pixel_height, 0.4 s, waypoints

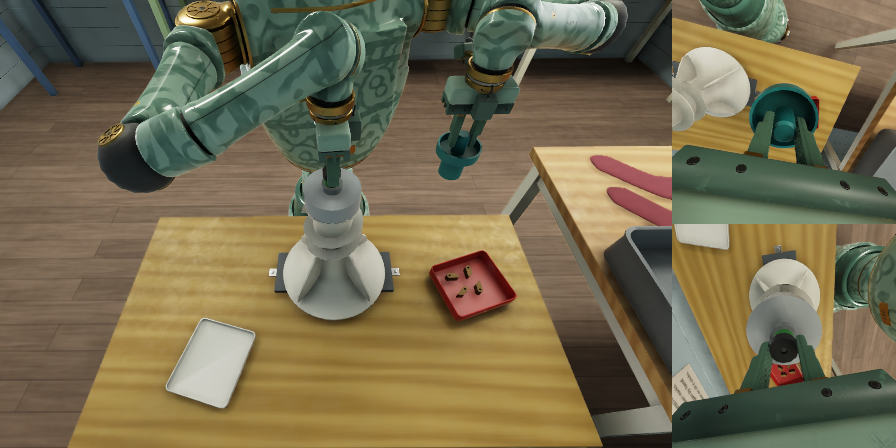R -9 404 408, 0 100 -1, -10 1 100, 31. L 247 412 504, 1 100 1, 100 -1 0, 26. Base. Camera 794, -1 81 59, 100 1 0

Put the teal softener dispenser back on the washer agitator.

R331171388501521502469 L461138381500500499490 B500500500
